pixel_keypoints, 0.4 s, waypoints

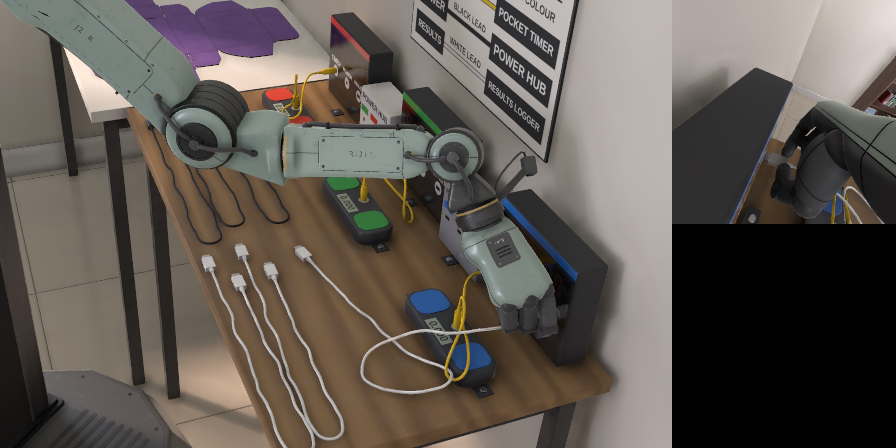R 269 139 1324, 22 73 64, 33 56 -76, 3, tips 21 39 128, 24 70 131, 8 54 76, -13 52 68. Base. Camera 1702, 4 -82 -57

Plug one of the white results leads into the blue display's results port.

R686556500690639500697652503t505525486i506476483m500500501r500499501 B500500500
